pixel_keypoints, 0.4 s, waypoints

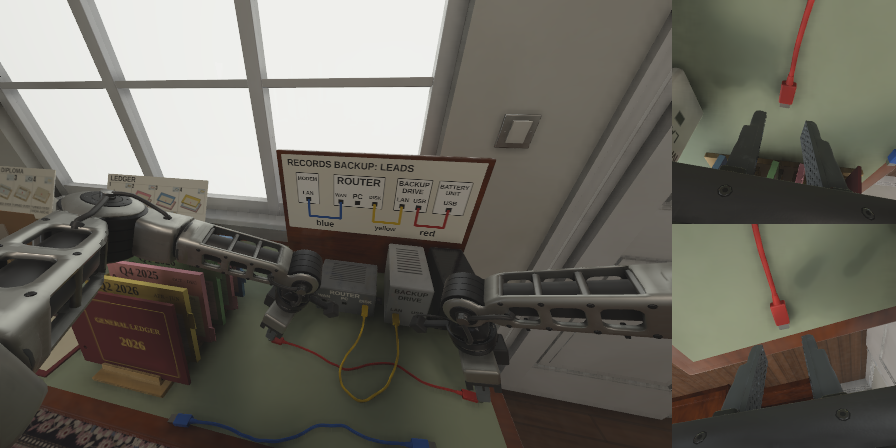R 266 291 414, 34 86 38, 28 -48 83, 34. L -136 234 513, -39 72 57, -34 47 -82, 34. Base. Camera 521, 0 -87 -50

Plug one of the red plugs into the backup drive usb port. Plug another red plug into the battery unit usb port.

R624692561635771566629730549 L455629555437681552446656539 B500500500
